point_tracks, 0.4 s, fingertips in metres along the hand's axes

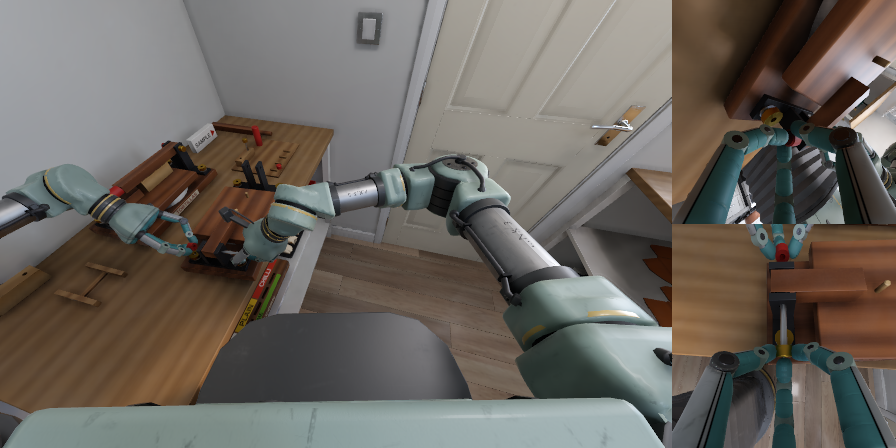R -210 76 542, -60 43 68, 55 -40 74, 9, tips 0 -17 146, 15 9 146, -2 2 139. L -371 57 559, 68 54 49, 41 -84 36, 9, tips 0 17 146, 3 -2 139, -15 -8 146. Base. Camera 551, 0 -64 -77
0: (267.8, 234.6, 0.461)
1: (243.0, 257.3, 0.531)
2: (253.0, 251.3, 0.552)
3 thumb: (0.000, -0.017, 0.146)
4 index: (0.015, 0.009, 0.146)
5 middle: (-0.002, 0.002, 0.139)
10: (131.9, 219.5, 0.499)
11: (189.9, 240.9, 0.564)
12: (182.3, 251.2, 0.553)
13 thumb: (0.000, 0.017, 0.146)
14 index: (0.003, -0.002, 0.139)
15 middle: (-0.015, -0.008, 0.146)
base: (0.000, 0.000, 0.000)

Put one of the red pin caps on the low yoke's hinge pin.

0: (262.1, 233.9, 0.462)
1: (239.8, 255.6, 0.536)
2: (246.8, 251.5, 0.551)
3 thumb: (0.000, -0.006, 0.140)
4 index: (0.004, -0.006, 0.137)
10: (131.9, 219.4, 0.499)
11: (188.7, 242.5, 0.562)
12: (183.5, 249.5, 0.555)
13 thumb: (0.000, 0.006, 0.140)
14 index: (0.002, -0.001, 0.139)
15 middle: (-0.003, 0.006, 0.137)
